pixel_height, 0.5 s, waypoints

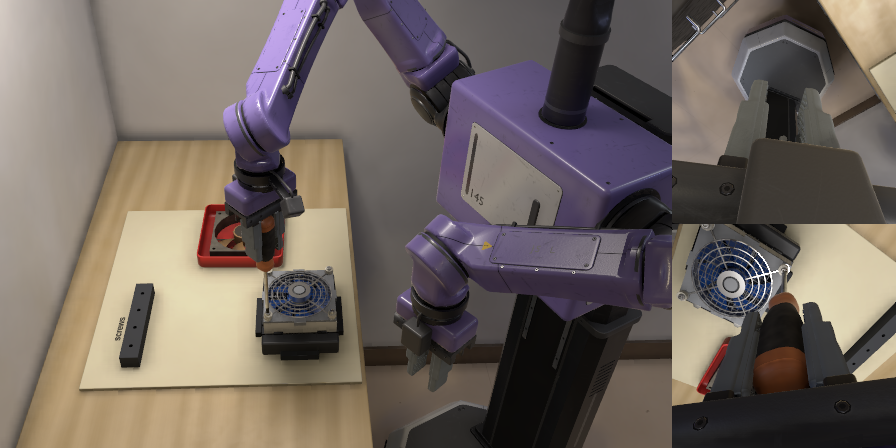R -93 720 815, 0 100 0, -71 0 -70, 30. L 137 765 617, 0 100 0, -68 0 73, 26. Camera 948, 1 64 77, 100 -2 0

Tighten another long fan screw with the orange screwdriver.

R263246224501528499491 L426371183500500500500
